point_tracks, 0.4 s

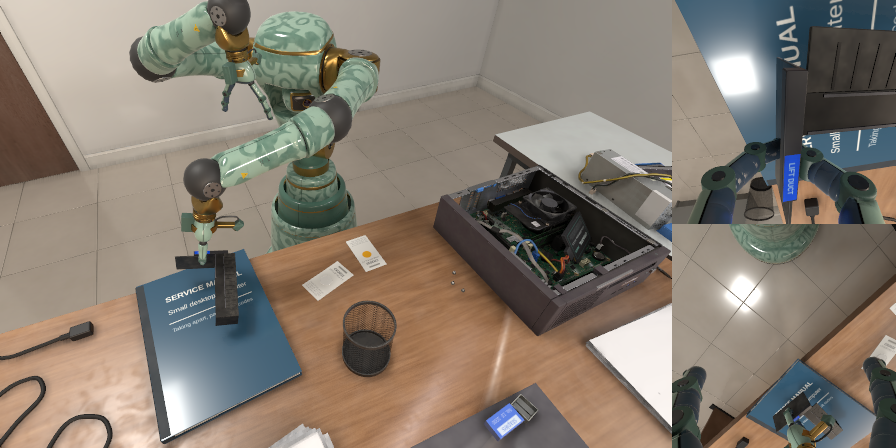R -173 -219 711, 0 72 69, 94 24 -25, 83, tips 0 -50 96, 0 49 97. L -249 65 684, -24 79 57, 23 62 -75, 0, tips 0 5 96, 0 -3 96. Camera 589, 0 -73 -69
0: (234.4, 44.7, 0.628)
1: (222.9, 106.0, 0.723)
2: (269.7, 114.6, 0.698)
3: (0.000, -0.050, 0.096)
4: (0.000, 0.049, 0.097)
10: (203.9, 205.3, 0.615)
11: (201.5, 261.3, 0.676)
12: (201.9, 253.9, 0.691)
13: (0.000, 0.005, 0.096)
14: (0.000, -0.003, 0.096)

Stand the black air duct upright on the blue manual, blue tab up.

0: (234.3, 44.8, 0.628)
1: (222.8, 106.0, 0.723)
2: (269.6, 114.7, 0.698)
10: (204.2, 206.0, 0.616)
11: (201.8, 262.0, 0.677)
12: (202.2, 254.6, 0.692)
13: (0.000, -0.011, 0.086)
14: (0.000, 0.018, 0.082)
